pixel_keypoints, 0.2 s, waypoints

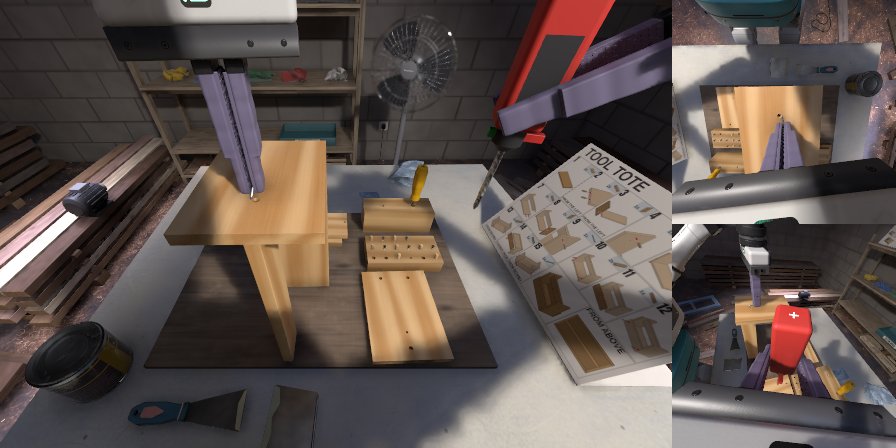R 176 -115 256, -77 23 59, 34 -64 69, 42. L -95 -50 286, 0 73 68, -99 10 -11, 3. Base. Head 0 43. Camera 528, 0 -73 -68

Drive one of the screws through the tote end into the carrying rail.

R862205499677340514670315485 L384242503408433504424430503 B500500500 E501500
